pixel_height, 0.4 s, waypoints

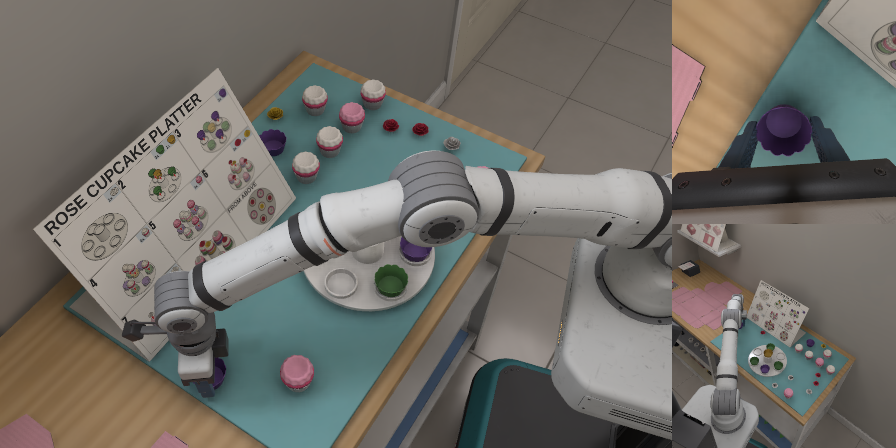R -221 1061 498, 1 100 1, -9 0 100, 58. Camera 1096, -1 80 60, 100 1 0

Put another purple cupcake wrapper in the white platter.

R206369040500500500495
